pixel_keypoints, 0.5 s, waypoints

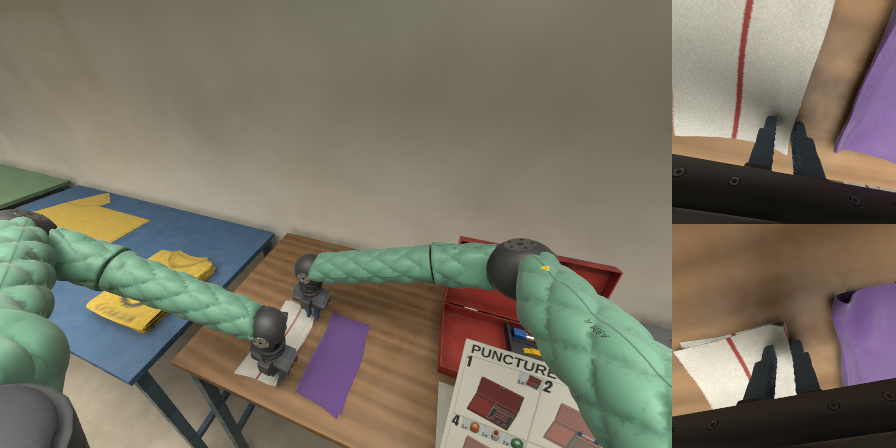R -76 300 870, 0 83 56, 92 22 -32, 18. L -157 407 714, 0 83 56, 92 22 -32, 18. Base. Camera 758, 0 -83 -56

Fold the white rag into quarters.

R479591477474626481487633477 L436683500448725500436716500 B500500500
